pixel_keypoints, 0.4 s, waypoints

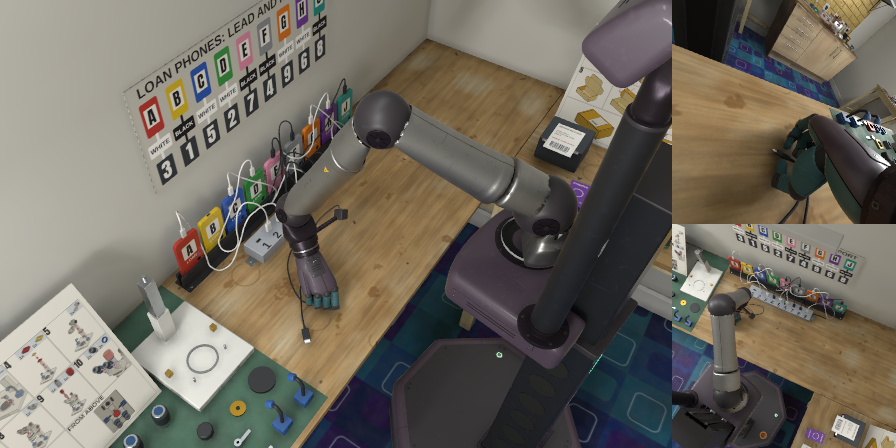R -25 175 1388, 0 65 76, 45 68 -58, 8, tips 18 31 107, 18 63 108, 7 43 74, -10 40 66, -22 39 60. Base. Camera 1168, 0 -65 -76

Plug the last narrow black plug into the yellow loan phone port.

R487566500487607499490616501t500504500i500492500m500500500r500500500l500500500
